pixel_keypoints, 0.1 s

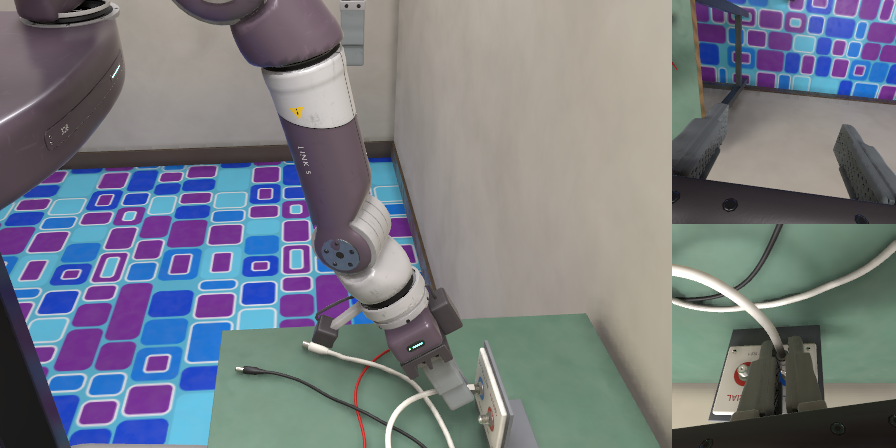R 130 180 720, 52 77 38, -4 -42 91, 11. L 23 -246 898, 1 83 55, 2 -55 83, 94. Base. Camera 1410, -1 -83 -55

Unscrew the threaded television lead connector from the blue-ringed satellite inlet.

R564613530622752504618735500 L516114499516210499515251499 B500500500
